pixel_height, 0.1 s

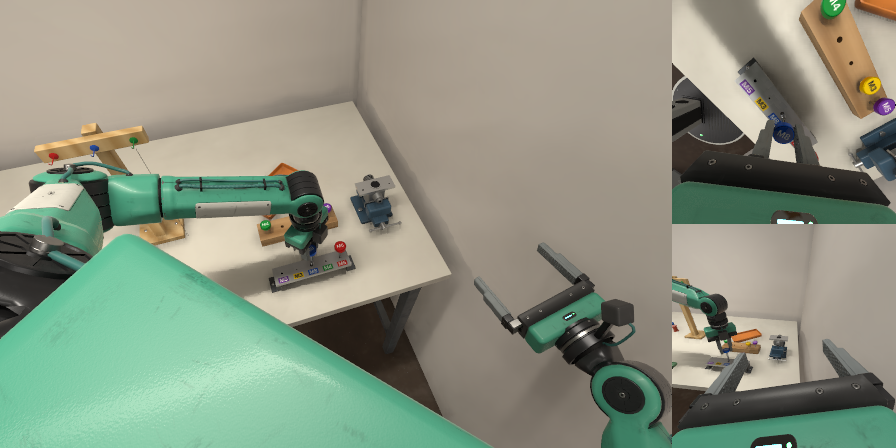R 288 512 281, -37 16 92, 89 -23 40, 110. L -65 743 459, 0 100 0, 49 0 87, 29. Camera 853, 0 81 59, 100 0 0

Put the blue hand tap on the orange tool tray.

R512267340 L309249109500491500471
